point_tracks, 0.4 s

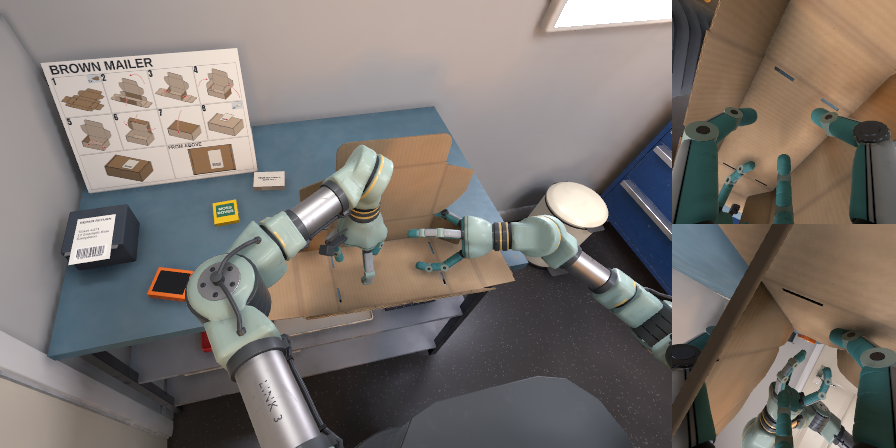R 188 32 833, -93 4 36, -21 76 -61, 117, tips 0 -68 147, 51 37 147, -59 34 147. L 50 78 781, 1 67 74, -96 -21 21, 71, tips 0 43 146, 37 -21 147, -38 -22 147. Base. Camera 1544, 4 -59 -81
0: (476.7, 236.1, 0.789)
1: (421.3, 214.3, 0.874)
2: (416.8, 262.7, 0.791)
3: (0.000, -0.068, 0.147)
4: (0.051, 0.037, 0.147)
5: (-0.059, 0.034, 0.147)
10: (361.1, 221.9, 0.692)
11: (338.1, 255.4, 0.790)
12: (380.1, 265.5, 0.771)
13: (0.000, 0.043, 0.146)
14: (0.037, -0.021, 0.147)
15: (-0.038, -0.022, 0.147)
base: (0.000, 0.000, 0.000)

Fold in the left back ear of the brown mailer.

0: (474.2, 239.4, 0.796)
1: (420.0, 214.7, 0.887)
2: (414.4, 268.6, 0.795)
3: (0.000, -0.066, 0.147)
4: (0.081, 0.033, 0.141)
10: (281.7, 222.0, 0.661)
11: (290.6, 258.3, 0.761)
12: (321.6, 252.7, 0.746)
13: (0.000, 0.034, 0.146)
14: (0.028, -0.016, 0.145)
15: (-0.028, -0.016, 0.145)
